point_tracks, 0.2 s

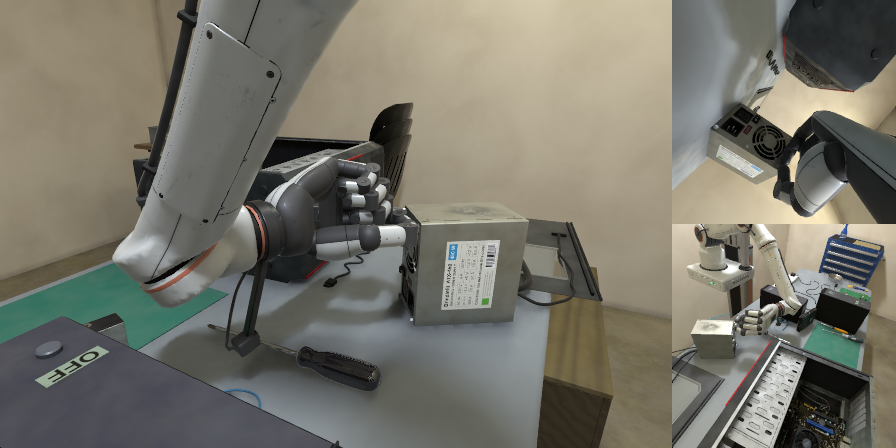R 106 1 507, 100 1 3, -2 -34 94, 0, tips 23 55 155, 27 76 156, 9 64 90, -14 60 80, -31 60 72. Camera 314, -1 -95 -33
0: (323.8, 223.1, 0.504)
1: (419.7, 226.6, 0.498)
2: (416.3, 221.1, 0.516)
3: (0.023, 0.055, 0.155)
4: (0.027, 0.076, 0.156)
5: (0.009, 0.064, 0.090)
6: (-0.014, 0.060, 0.080)
7: (-0.031, 0.060, 0.072)

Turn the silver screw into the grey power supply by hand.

0: (323.5, 225.0, 0.505)
1: (419.3, 226.5, 0.499)
2: (415.8, 221.3, 0.518)
3: (0.022, 0.053, 0.155)
4: (0.027, 0.077, 0.155)
6: (-0.014, 0.059, 0.080)
7: (-0.030, 0.059, 0.072)
